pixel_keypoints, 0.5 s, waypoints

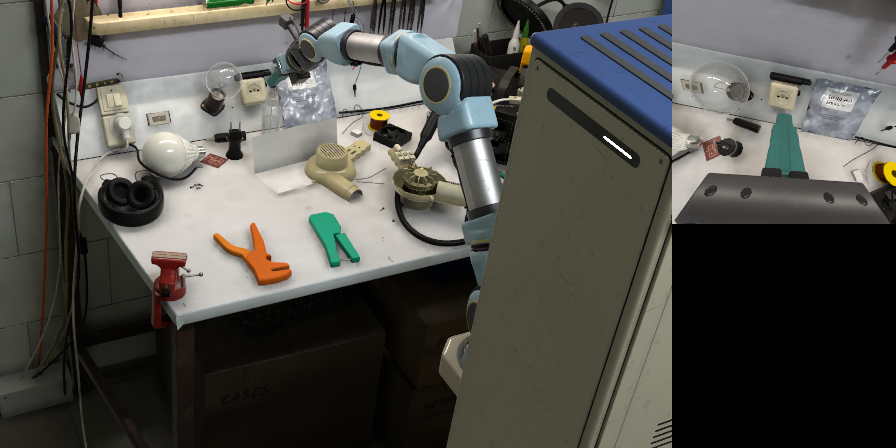R -135 -311 2156, -44 20 88, 84 -26 48, 0. Camera 1903, 8 -81 -57

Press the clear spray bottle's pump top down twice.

R472234468434272463465262476
